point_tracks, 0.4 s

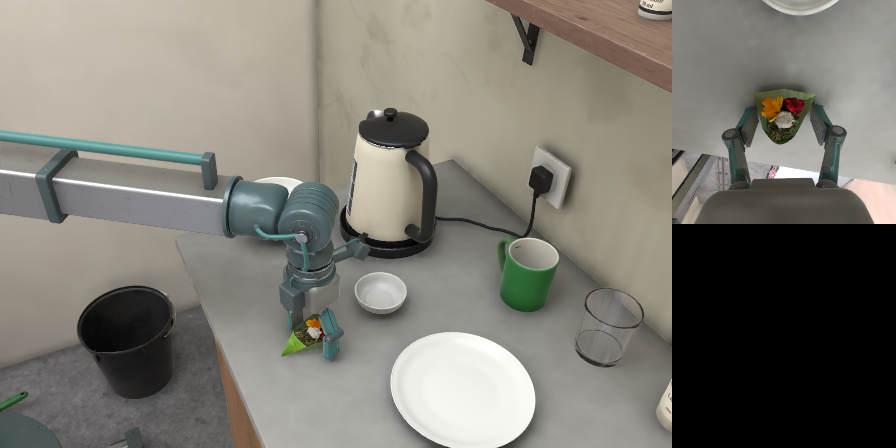R -35 170 946, 0 79 62, 70 44 -56, 68. Base. Camera 732, 0 -79 -62
0: (310.2, 276.7, 0.872)
1: (293.0, 319.4, 0.970)
2: (331.9, 350.6, 0.921)
base: (0.000, 0.000, 0.000)

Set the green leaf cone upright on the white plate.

0: (310.3, 279.1, 0.875)
1: (294.6, 322.6, 0.971)
2: (330.3, 351.3, 0.926)
